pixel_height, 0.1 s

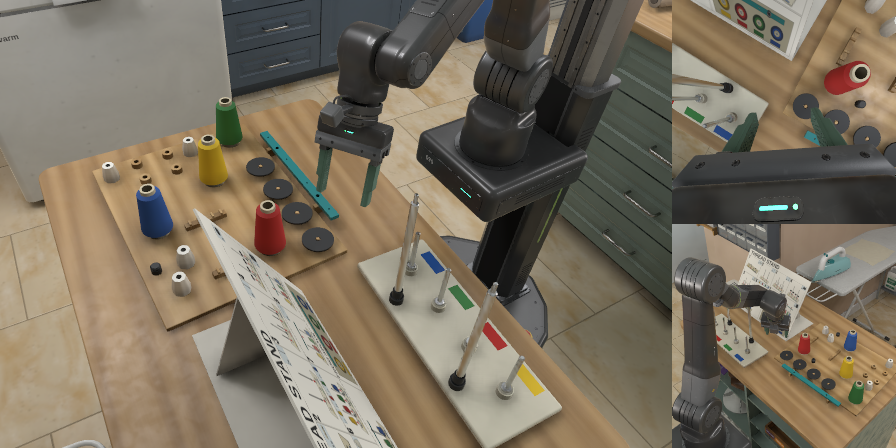R 37 612 673, -12 94 -32, -90 3 44, 69. Base. Camera 764, 3 72 70, 100 -4 0

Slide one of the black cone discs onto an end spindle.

R326187147496482504500 B500500500
